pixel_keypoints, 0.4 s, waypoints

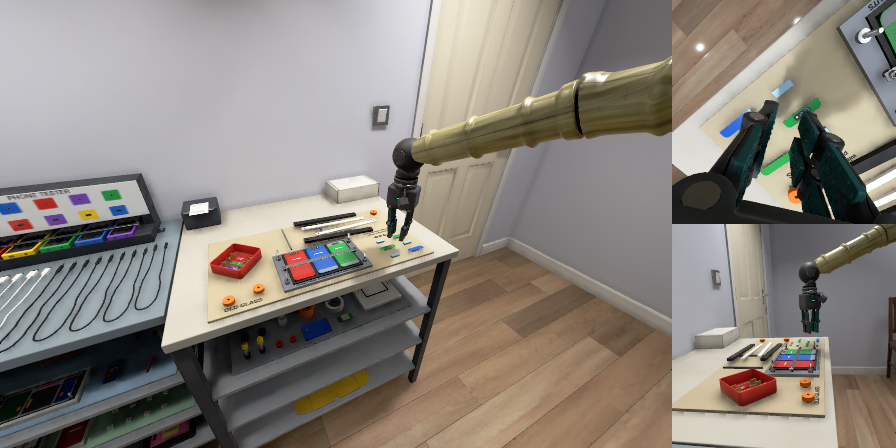R 190 21 756, -1 87 50, -86 -26 44, 24. Camera 474, 0 -87 -50

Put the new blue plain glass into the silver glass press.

R585461507584519497574509516
